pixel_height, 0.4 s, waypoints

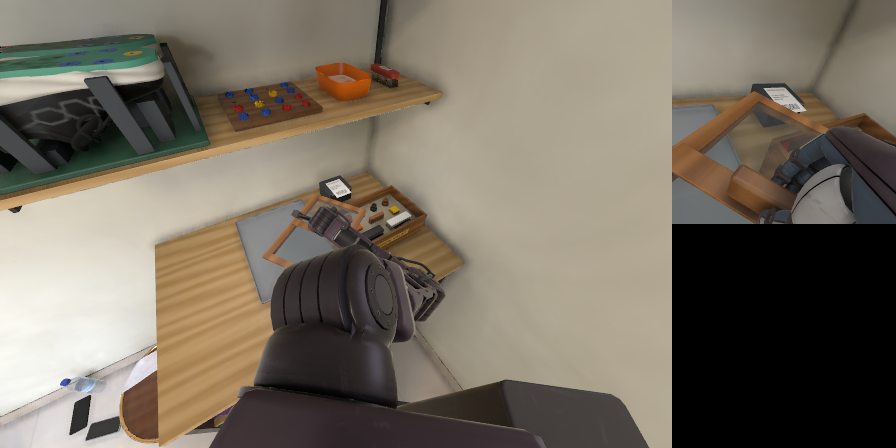R -55 577 489, -32 94 14, 41 1 91, 13, tips 14 26 104, 20 51 106, 5 51 105, -9 36 47, -18 35 43. Base. Head -83 49. Camera 755, 0 75 66, 100 0 0

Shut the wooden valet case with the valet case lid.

R358206191500542500488t503523490i498486495m500493497r500499500l500500500
